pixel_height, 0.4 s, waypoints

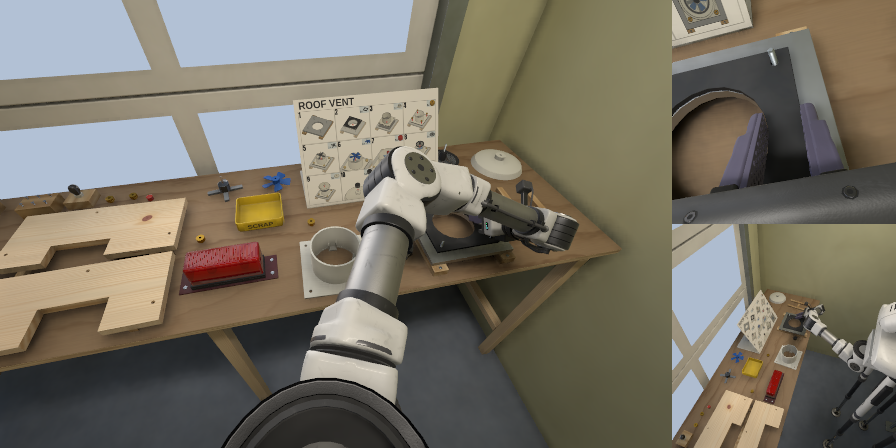R 388 557 550, -16 60 78, 98 0 20, 28. Base. Camera 606, 0 73 68, 100 0 0

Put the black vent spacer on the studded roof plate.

R478216048500500500516
